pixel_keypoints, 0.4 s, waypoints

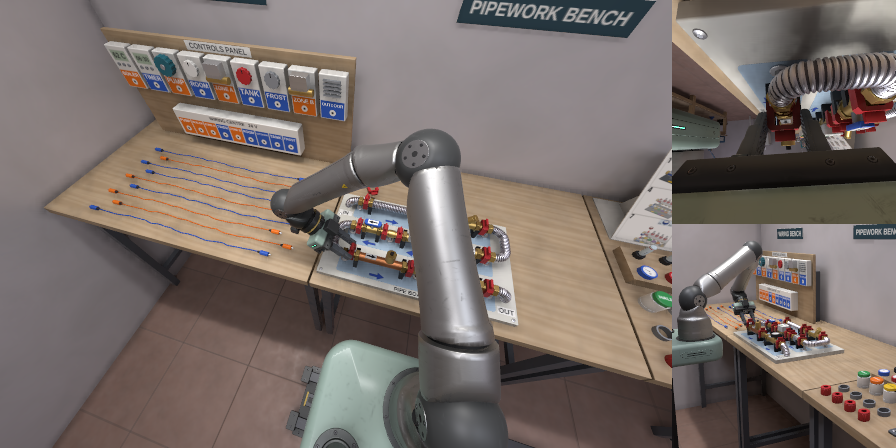R 38 71 727, 74 55 39, 28 -78 57, 39. Base. Camera 707, 0 -59 -81

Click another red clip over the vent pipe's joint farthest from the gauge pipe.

R481509525511545540513537510 B500500500
